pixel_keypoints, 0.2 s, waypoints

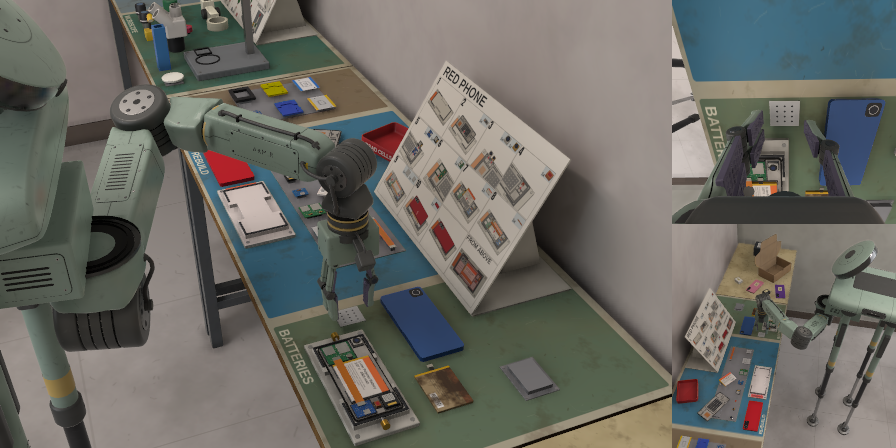R 22 122 1334, 3 83 55, 94 -21 27, 52. Base. Camera 889, -3 -83 -56

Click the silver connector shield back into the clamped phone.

R511540511493636511533621510
